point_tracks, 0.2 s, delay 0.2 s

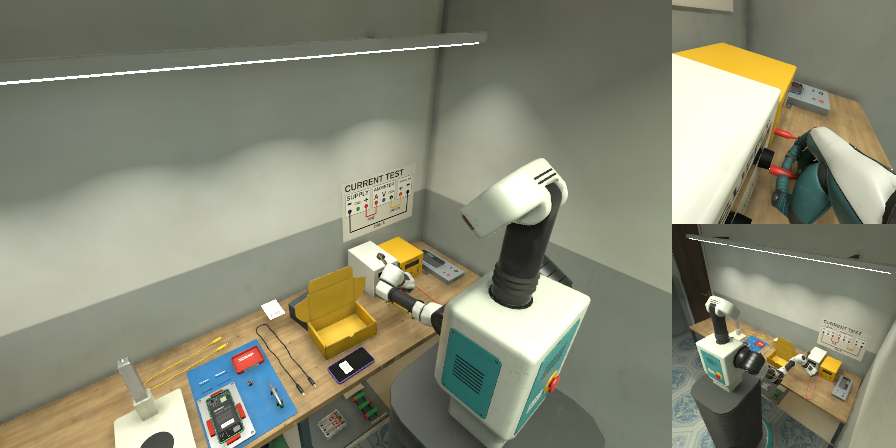R 268 277 1454, -14 65 75, 88 -27 40, 0, tips 18 35 106, 19 55 107, 6 45 62, -10 43 56, -22 42 51. Base. Camera 999, -4 -87 -50
0: (405.4, 272.2, 1.364)
1: (395.2, 288.1, 1.450)
2: (399.0, 286.4, 1.458)
3: (0.018, 0.035, 0.106)
4: (0.019, 0.055, 0.107)
5: (0.006, 0.045, 0.062)
6: (-0.010, 0.043, 0.056)
7: (-0.022, 0.042, 0.051)
base: (0.000, 0.000, 0.000)

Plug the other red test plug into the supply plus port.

0: (403.8, 270.6, 1.371)
1: (393.8, 286.5, 1.456)
2: (397.5, 284.9, 1.464)
3: (0.020, 0.045, 0.100)
4: (0.020, 0.048, 0.104)
6: (-0.011, 0.044, 0.055)
7: (-0.021, 0.041, 0.051)
